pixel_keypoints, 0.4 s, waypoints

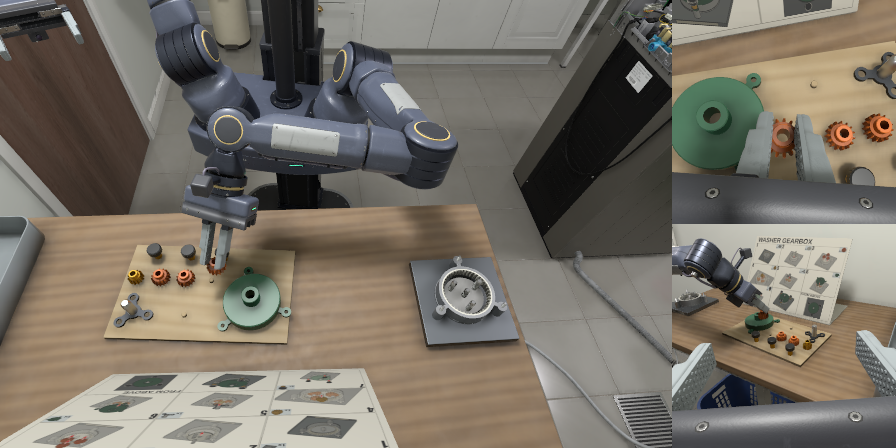R -541 -332 698, 57 75 -34, -81 44 -40, 110. L -212 60 653, -22 94 26, -96 -26 13, 17. Base. Camera 1543, 5 -57 -82

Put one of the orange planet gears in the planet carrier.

R188176500245218500167244500 L468458479452559477465562482 B500500500
